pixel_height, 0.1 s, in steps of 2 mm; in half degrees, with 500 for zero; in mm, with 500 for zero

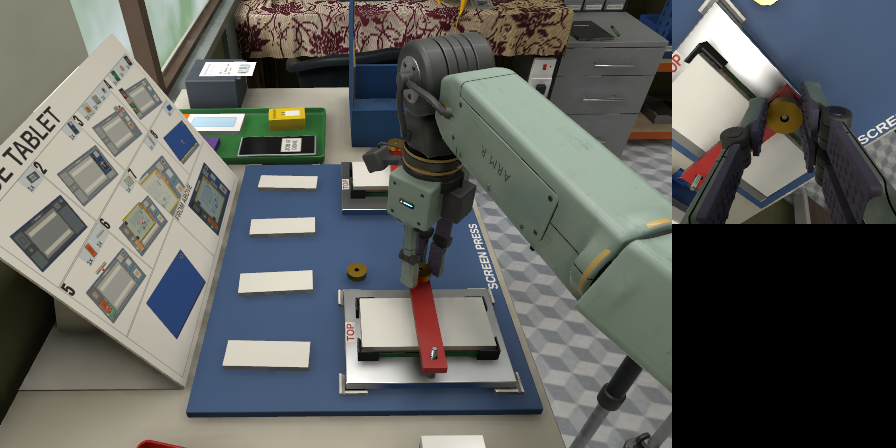R 98 433 437, 0 100 0, 66 0 75, 25. Camera 1333, -1 64 77, 100 1 0

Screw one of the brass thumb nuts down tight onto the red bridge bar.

R418263450500563500494
